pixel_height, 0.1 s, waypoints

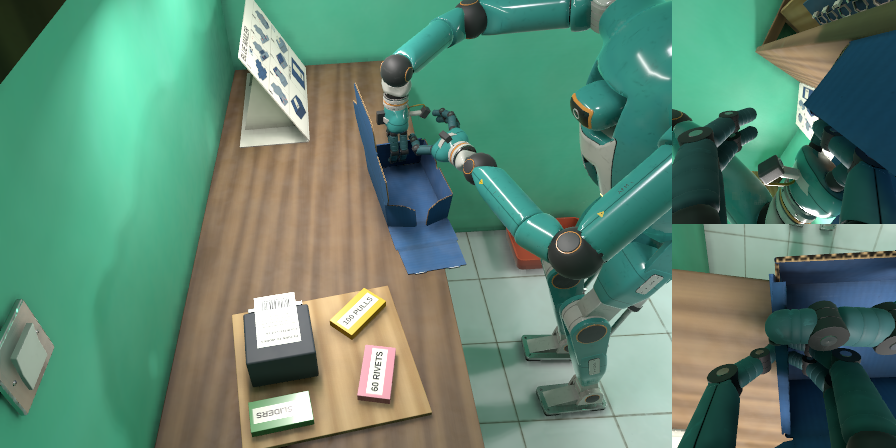R 99 871 1188, 0 100 1, 18 1 -98, 4, tips 0 -12 145, 12 10 145, -12 10 147. L 178 803 1204, -38 13 92, -80 46 -39, 62, tips 0 41 146, 12 -38 147, -12 -38 147. Base. Camera 907, -4 68 73, 100 6 0

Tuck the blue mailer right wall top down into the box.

R394155032500500500496t500511495i500493497m500490496 L425131091500499498507t500506500i500500500m500500500 B500500500
